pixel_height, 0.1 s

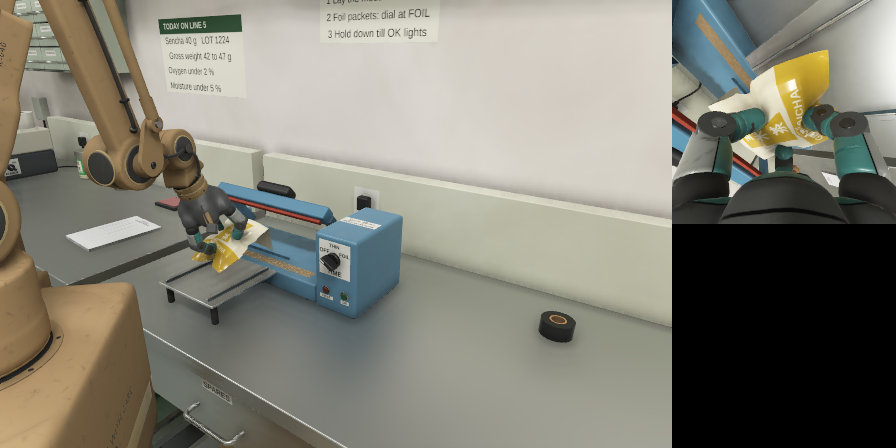R -239 358 861, 26 89 36, -96 22 15, 46, tips 0 -33 119, 29 16 119, -30 17 119. Camera 501, 0 36 93, 100 0 0

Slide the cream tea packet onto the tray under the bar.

R217243126491499507485t500502499i498499499m503499499
